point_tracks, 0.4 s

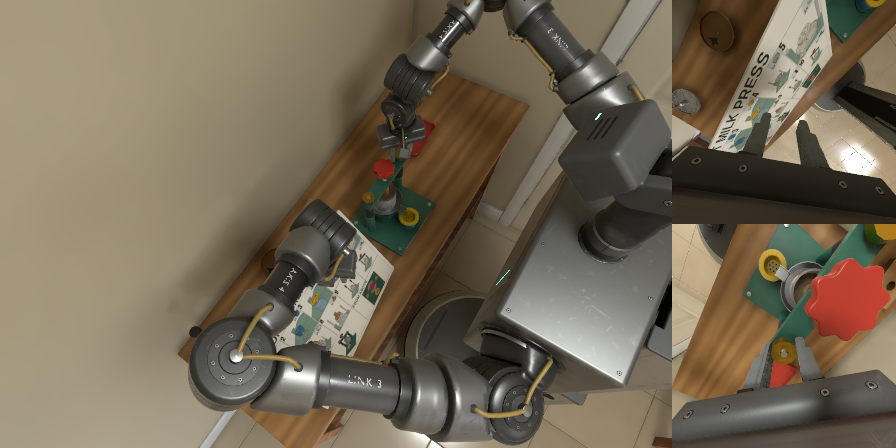R 170 -185 1093, 12 40 91, -97 25 1, 31. L -5 115 899, 11 40 91, 99 7 -15, 35. Base. Camera 1993, -11 -41 -91
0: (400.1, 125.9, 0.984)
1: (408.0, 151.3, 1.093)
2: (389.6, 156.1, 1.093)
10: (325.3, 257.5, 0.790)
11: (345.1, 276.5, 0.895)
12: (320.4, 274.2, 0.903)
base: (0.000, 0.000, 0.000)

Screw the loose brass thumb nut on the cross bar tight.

0: (399.9, 125.8, 0.984)
1: (405.6, 157.2, 1.086)
2: (391.8, 150.2, 1.100)
10: (325.4, 257.5, 0.790)
11: (345.1, 276.5, 0.895)
12: (320.3, 274.2, 0.903)
